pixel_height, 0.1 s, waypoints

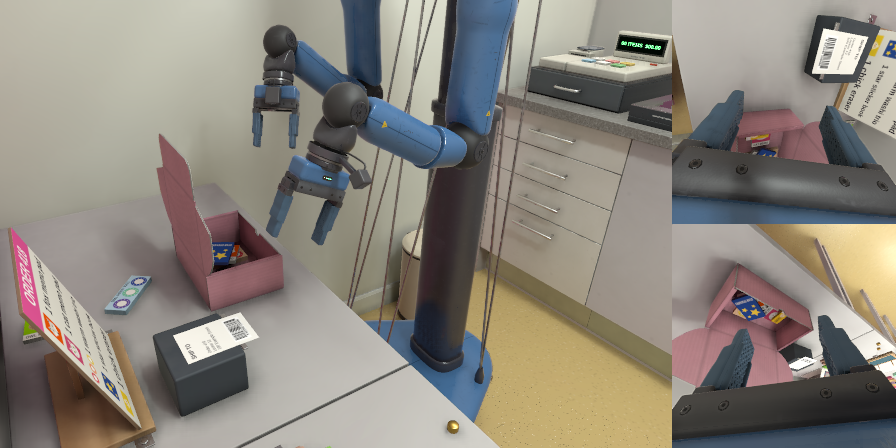R -138 370 1105, -5 90 -44, 99 0 -13, 71. L -65 413 758, -36 91 -22, -78 -43 -46, 82. Base. Camera 608, 0 46 89, 100 0 0

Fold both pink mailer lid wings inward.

R275141238500500501500 L298231196500500500500 B500500500
